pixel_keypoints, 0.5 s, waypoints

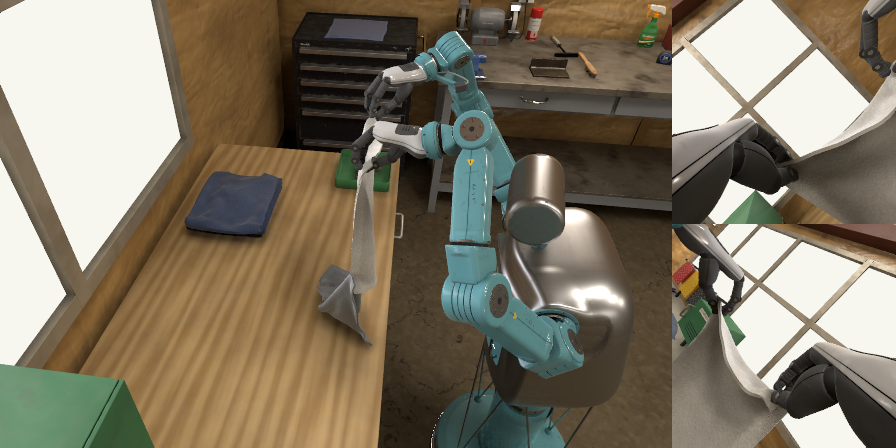R 93 -252 1165, -50 77 39, -79 -21 -58, 0, tips 17 43 123, 20 58 126, 4 54 124. L 58 -115 993, -51 55 66, 81 57 15, 0, tips 17 -41 124, 22 -55 125, 5 -56 125. Base. Camera 1979, 1 -77 -64

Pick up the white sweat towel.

R565297515542368518531361512t498488502i501501499m500507501 L565348500t503464479i497525487m500512494 B500500500
